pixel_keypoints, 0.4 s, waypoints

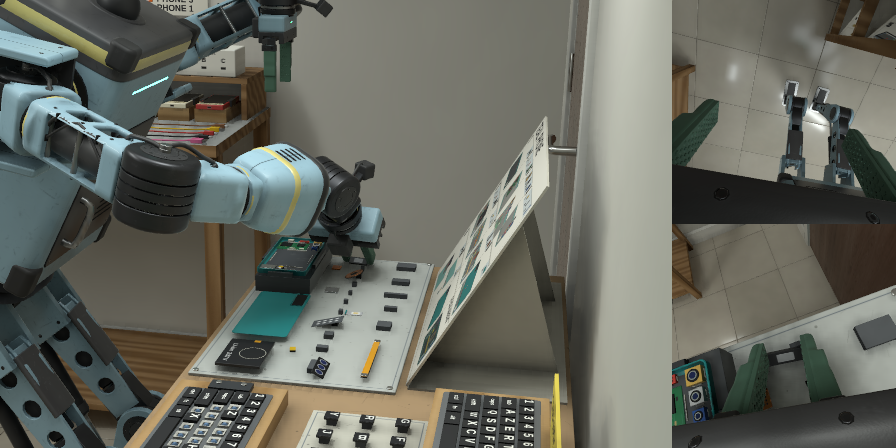R 36 50 1668, 23 50 84, 94 11 -32, 29. L -107 -265 1898, -1 96 29, -17 29 -94, 110. Base. Camera 1405, 1 -96 -29

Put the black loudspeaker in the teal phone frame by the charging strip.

R508476498510534496537539497 L441186500 B500500500
